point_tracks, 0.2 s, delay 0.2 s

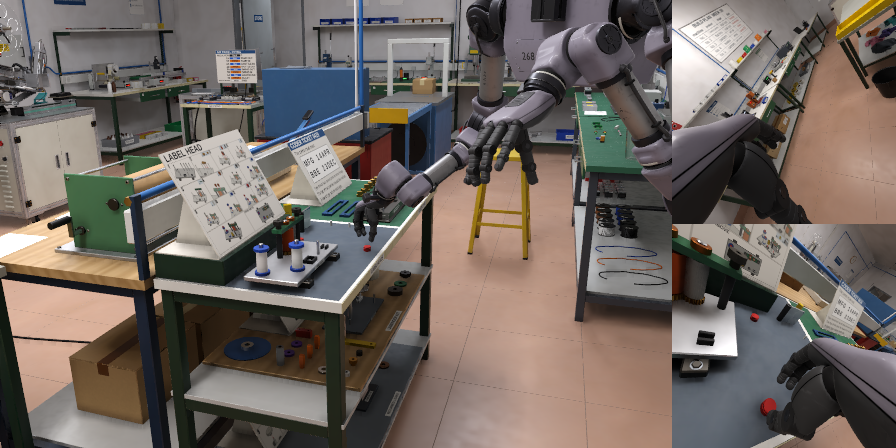R 88 31 1805, -1 94 33, -51 -29 81, 36, tips 15 21 124, 23 72 125, 5 73 125, -11 40 66, -27 38 59. L 264 -74 976, -1 100 10, 91 -3 42, 96, tips 15 12 123, 26 -105 124, 5 -106 125, -16 -106 122, -40 -102 103. Base. Camera 1424, -2 -95 -30
0: (366.1, 194.1, 1.765)
1: (370.6, 236.5, 1.782)
2: (360.0, 230.6, 1.828)
3: (0.015, 0.021, 0.124)
4: (0.023, 0.072, 0.125)
5: (0.005, 0.073, 0.125)
6: (-0.011, 0.040, 0.066)
7: (-0.027, 0.038, 0.059)
10: (505.4, 99.2, 0.964)
11: (530.9, 176.4, 1.000)
12: (472.5, 176.2, 0.952)
13: (0.015, 0.012, 0.123)
14: (0.026, -0.105, 0.124)
15: (0.005, -0.106, 0.125)
16: (-0.016, -0.106, 0.122)
17: (-0.040, -0.102, 0.103)
base: (0.000, 0.000, 0.000)

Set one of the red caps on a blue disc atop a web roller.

0: (366.6, 199.3, 1.769)
1: (371.0, 241.4, 1.786)
2: (360.5, 235.5, 1.832)
5: (0.005, 0.072, 0.125)
